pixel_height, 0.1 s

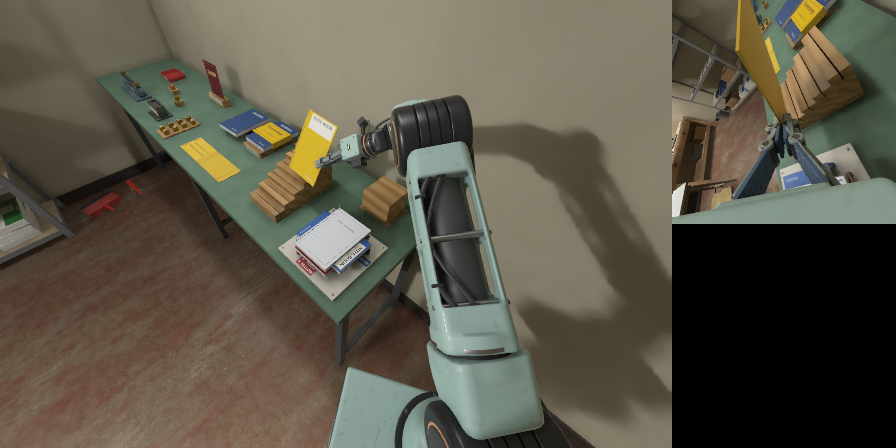R -48 532 705, -75 58 33, 64 53 55, 1. Base. Head 16 50. Camera 759, 0 77 64, 100 0 0

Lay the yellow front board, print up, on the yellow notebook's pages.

R323172217485500512499 B500500500 E500500
